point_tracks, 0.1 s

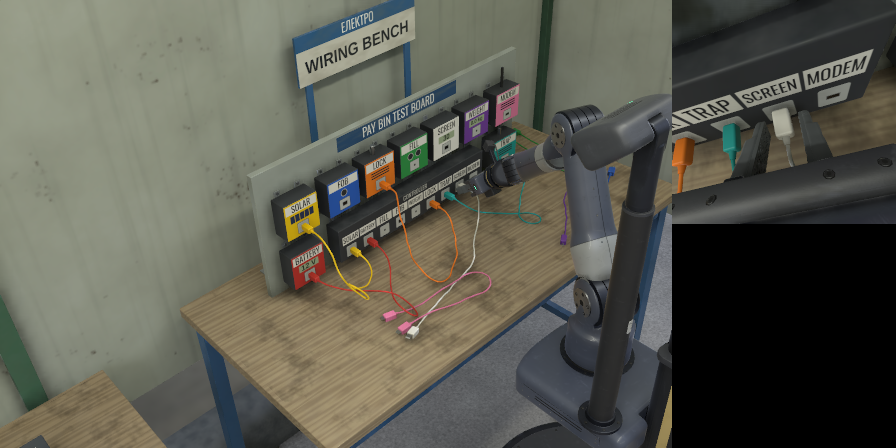R 366 -104 2111, -44 17 88, 78 -43 46, 34. Base. Camera 1242, -8 -81 -58
0: (491.7, 176.6, 2.005)
1: (458.5, 190.0, 2.099)
2: (471.8, 182.2, 2.124)
base: (0.000, 0.000, 0.000)

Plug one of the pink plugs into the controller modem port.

0: (491.7, 175.9, 2.003)
1: (458.8, 189.9, 2.097)
2: (472.1, 182.2, 2.122)
